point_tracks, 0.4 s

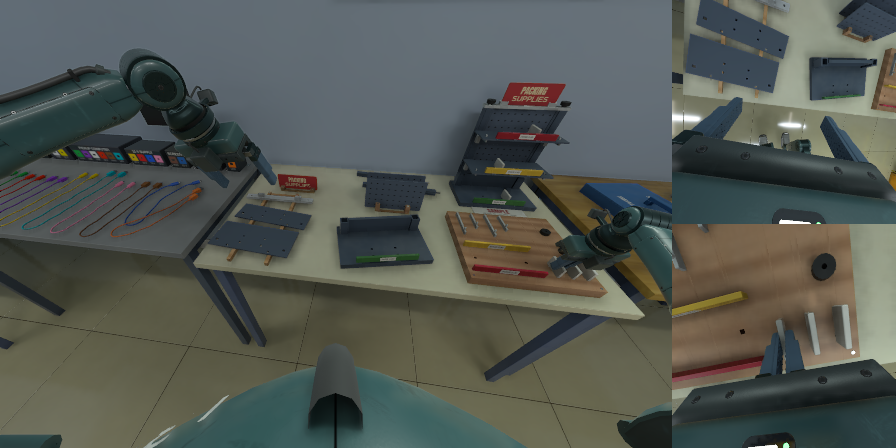R 616 114 623, 4 55 84, 99 9 -11, 6. L -189 -93 476, 25 47 85, 96 -1 -28, 110. Base. Head 0 42. Camera 528, 0 -74 -67
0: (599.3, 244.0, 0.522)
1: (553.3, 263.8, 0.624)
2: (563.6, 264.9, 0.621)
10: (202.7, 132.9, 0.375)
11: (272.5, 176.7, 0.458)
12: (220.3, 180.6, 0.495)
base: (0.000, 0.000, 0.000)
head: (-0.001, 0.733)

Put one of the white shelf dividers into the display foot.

0: (598.6, 231.9, 0.509)
1: (552.8, 254.3, 0.611)
2: (560.9, 255.1, 0.609)
